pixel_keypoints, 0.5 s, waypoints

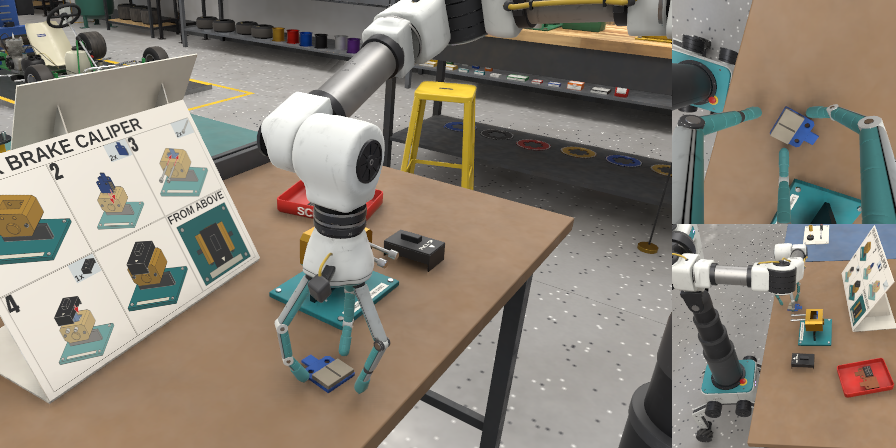R 0 186 768, -2 90 44, -71 -32 63, 70, tips 0 -42 199, 36 21 199, -36 21 199. Base. Camera 527, 2 -90 -44

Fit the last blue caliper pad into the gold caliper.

R501601503522743505476695501t500486500i489494500m511494500 B500500500
